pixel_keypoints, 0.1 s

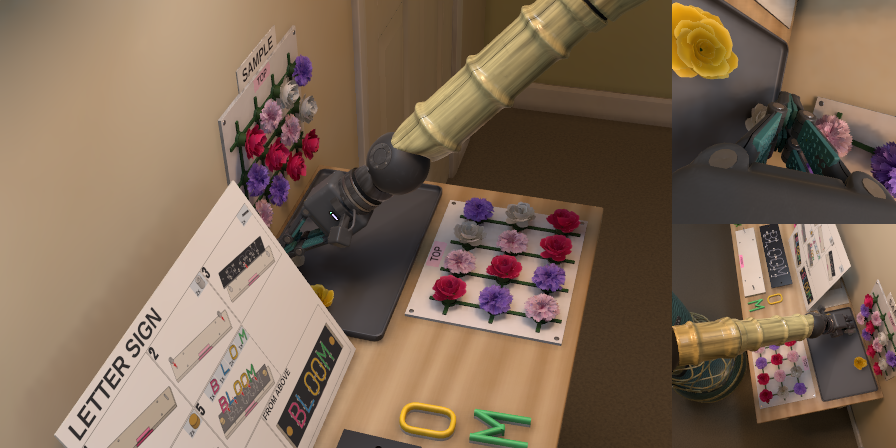R -79 37 1418, -71 52 48, -66 -72 -20, 0. Base. Camera 963, -5 -78 -62

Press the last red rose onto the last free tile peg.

R505467504453538504444523504 B500500500
